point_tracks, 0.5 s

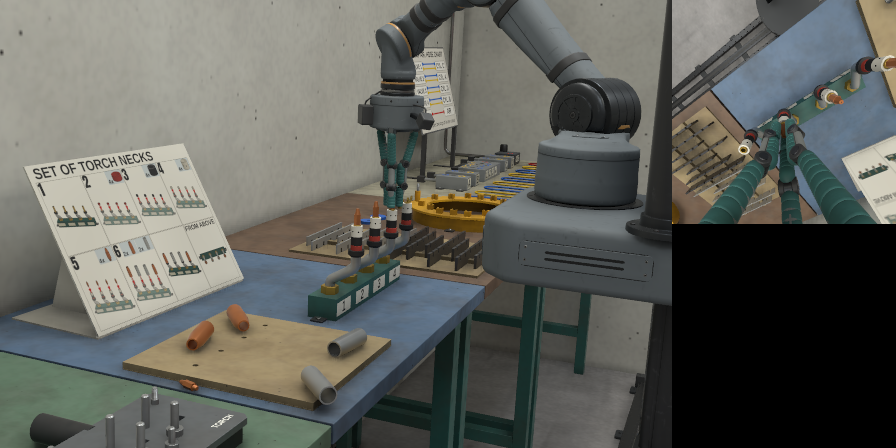R 107 -45 1685, -3 98 21, -26 19 -95, 9. Base. Camera 475, 3 -98 -21
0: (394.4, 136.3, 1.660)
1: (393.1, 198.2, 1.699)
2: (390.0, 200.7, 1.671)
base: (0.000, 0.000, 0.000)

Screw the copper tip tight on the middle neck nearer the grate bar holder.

0: (394.8, 136.3, 1.660)
1: (396.6, 199.4, 1.687)
2: (386.5, 199.5, 1.683)
